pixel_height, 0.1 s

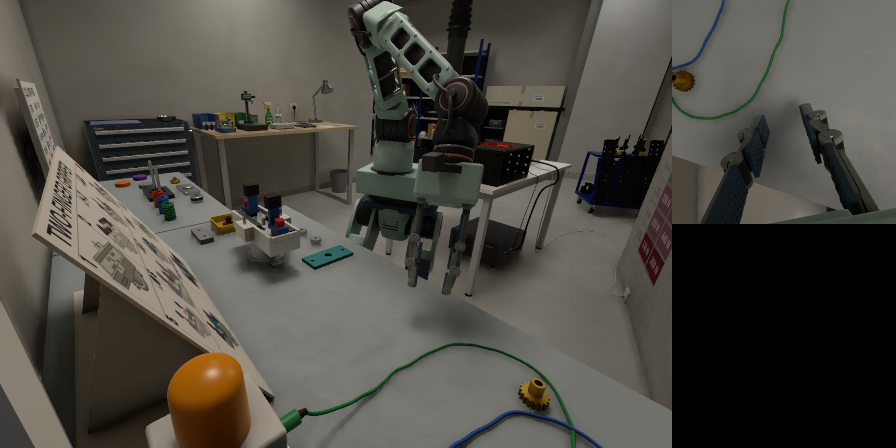R 156 270 433, -16 91 -38, -92 -1 38, 40. Base. Camera 349, 0 38 92, 100 -1 0

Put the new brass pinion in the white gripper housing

R460292079498493500500 B500500500
